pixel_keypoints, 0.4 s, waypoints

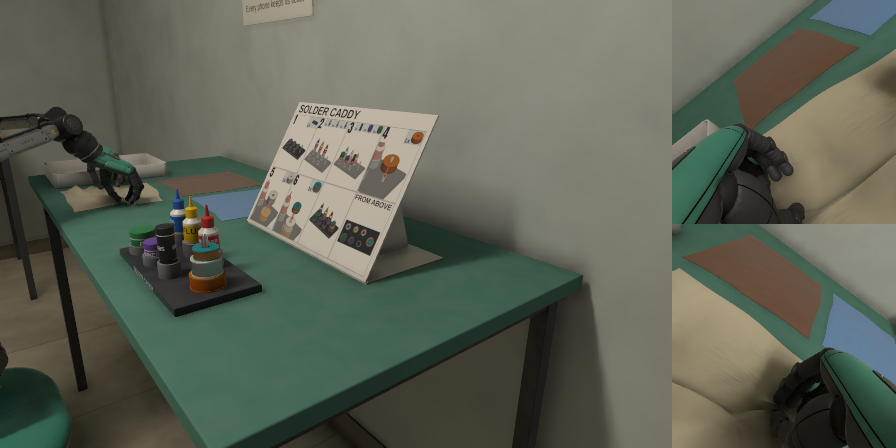R -558 -66 1249, -4 92 38, 82 -19 54, 10, tips 16 39 121, 21 62 124, 4 67 124, -12 64 121, -28 66 110. L -665 -118 1405, 9 96 25, -86 20 -47, 30, tips 16 -24 124, 21 -68 125, 4 -71 125, -12 -68 122, -28 -69 109. Base. Camera 334, 0 -95 -30

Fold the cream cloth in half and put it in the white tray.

R281394500280462499295459502t500497502i499500500m500498499r500498500l500498499 L266379501267441503281438499t500489499i500506499m500504500r500504500l500504500 B500500500
